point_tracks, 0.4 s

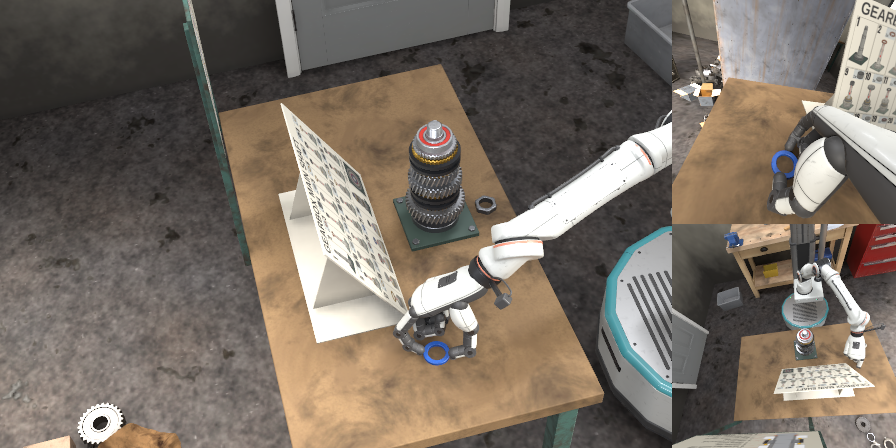R 193 254 1766, 2 87 49, -98 -9 19, 27, tips 23 33 156, 24 99 157, 9 64 89, -15 61 80, -31 60 73. Camera 1510, -9 -66 -75
0: (437.2, 303.3, 1.707)
1: (447.2, 356.2, 1.761)
2: (422.8, 353.4, 1.770)
3: (0.023, 0.033, 0.156)
4: (0.024, 0.099, 0.157)
5: (0.009, 0.064, 0.089)
6: (-0.015, 0.061, 0.080)
7: (-0.031, 0.060, 0.073)

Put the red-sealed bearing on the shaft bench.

0: (437.4, 297.7, 1.693)
1: (449.0, 351.4, 1.747)
2: (421.0, 348.2, 1.757)
3: (0.021, 0.029, 0.160)
4: (0.022, 0.104, 0.162)
5: (0.009, 0.063, 0.095)
6: (-0.014, 0.058, 0.083)
7: (-0.031, 0.058, 0.076)
